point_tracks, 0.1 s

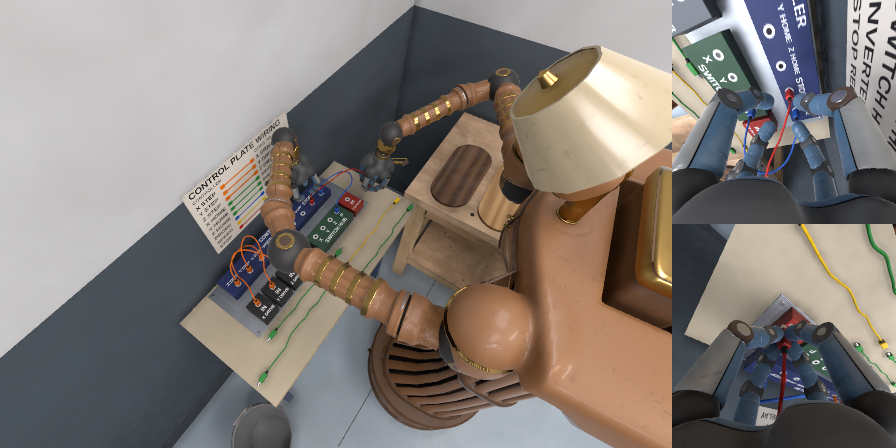R 137 -160 1395, -19 55 81, -59 59 -55, 9, tips 0 -15 177, 14 0 178, 0 14 177, -14 0 177. L -130 -136 1314, 13 47 87, -98 -6 18, 43, tips 0 31 179, 31 -1 179, 0 -31 179, -31 0 179. Base. Camera 1221, -1 -54 -84
0: (376.3, 165.0, 1.297)
1: (369.7, 183.0, 1.403)
2: (365.9, 186.7, 1.387)
3: (0.000, -0.015, 0.177)
4: (0.014, 0.000, 0.178)
5: (0.000, 0.014, 0.177)
6: (-0.014, 0.000, 0.177)
10: (295.1, 170.0, 1.209)
11: (294.5, 188.3, 1.320)
12: (309.8, 189.0, 1.308)
13: (0.000, 0.031, 0.179)
14: (0.031, -0.001, 0.179)
15: (0.000, -0.031, 0.179)
16: (-0.031, 0.000, 0.179)
base: (0.000, 0.000, 0.000)

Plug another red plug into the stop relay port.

0: (374.1, 165.7, 1.298)
1: (367.2, 184.2, 1.401)
2: (364.5, 186.7, 1.390)
3: (0.000, 0.014, 0.155)
4: (-0.028, -0.004, 0.142)
5: (0.001, -0.025, 0.146)
6: (0.024, 0.002, 0.147)
10: (289.6, 169.7, 1.162)
11: (289.7, 188.8, 1.272)
12: (305.6, 189.3, 1.260)
13: (0.000, 0.032, 0.178)
16: (-0.032, 0.000, 0.179)
